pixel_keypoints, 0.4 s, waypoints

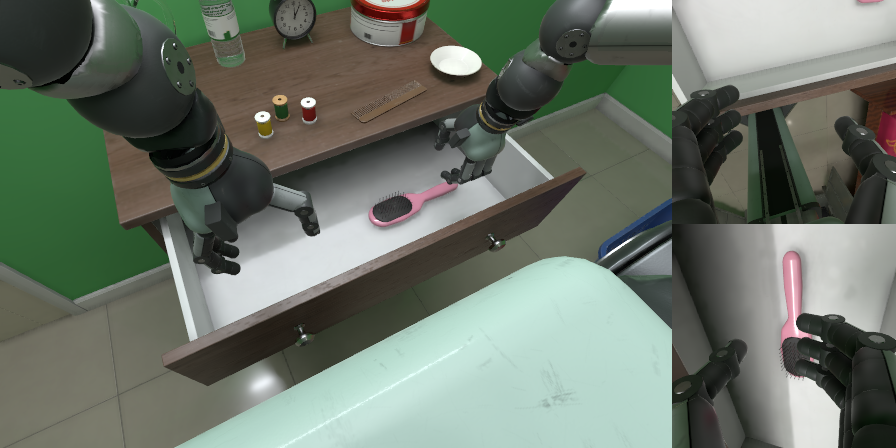R 226 -121 673, -12 29 95, 42 88 -22, 45, tips 0 -43 146, 23 19 143, 0 19 144, -23 17 143. L -85 18 417, 19 48 85, 96 -28 -6, 85, tips 0 56 146, 23 -47 147, 0 -47 147, -23 -47 147. Camera 1411, 0 -54 -84

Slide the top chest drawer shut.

R673264363618304396647375379t500488499i500528503m500528503r500531504 L456536524529586497465603527t500485500i500508500m500508500r500508500
